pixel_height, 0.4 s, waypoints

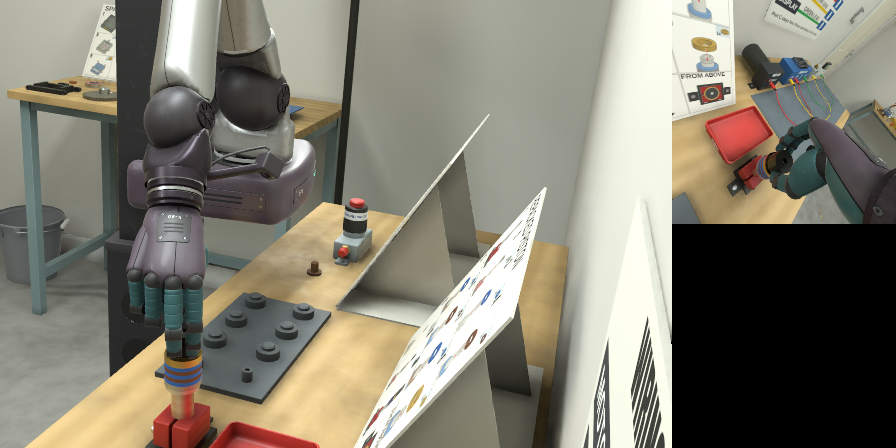R -130 400 723, 0 100 0, 13 0 -99, 28, tips 15 23 124, 24 65 126, 6 67 125, -10 40 65, -22 39 58. Base. Camera 536, 3 34 94, 100 -8 0

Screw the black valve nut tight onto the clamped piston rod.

R182336136500518500484t502521495i498488497m500490497r500500496l501501496 B500500500
